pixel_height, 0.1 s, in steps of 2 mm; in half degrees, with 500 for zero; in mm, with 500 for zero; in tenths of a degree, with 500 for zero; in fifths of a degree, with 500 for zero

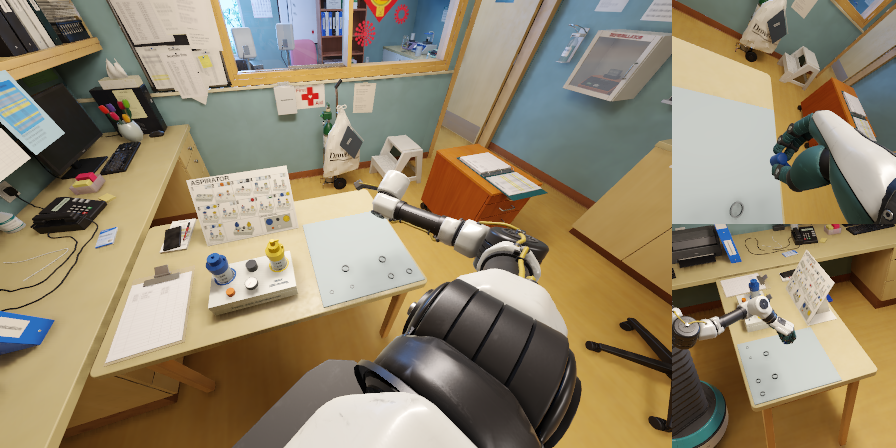R 170 570 632, 0 100 0, 21 0 98, 10, tips 14 35 125, 24 60 125, 6 60 126, -10 43 56, -22 41 51. Base. Head -43 45. Camera 1561, 0 71 70, 100 0 0

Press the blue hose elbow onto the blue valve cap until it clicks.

R376207501499505500490t500509497i499496499m500495498r500500500l501500501 B500500500
